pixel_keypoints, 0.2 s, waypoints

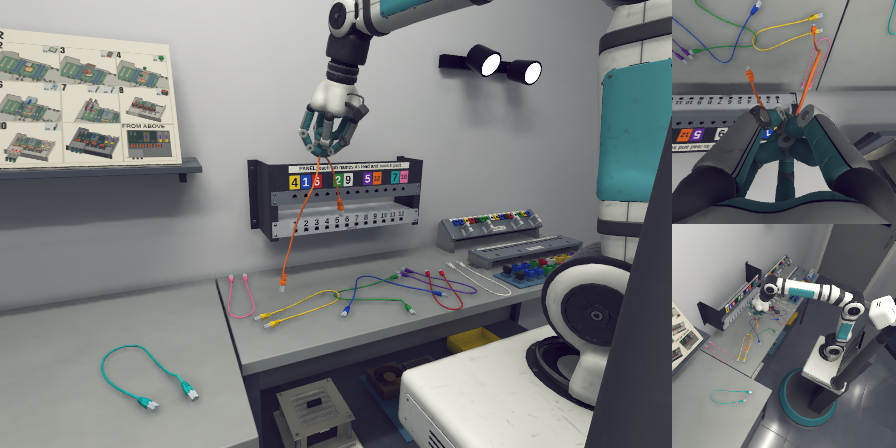R -22 -145 740, -21 85 48, -86 -40 33, 9, tips 0 5 138, -14 5 114, 7 14 138, -6 15 139, 21 8 89. Base. Camera 1308, 2 -96 -27

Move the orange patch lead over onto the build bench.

R485308484477398482471394485t500515485i495501493m496489493r504488493l499499504 B500500500
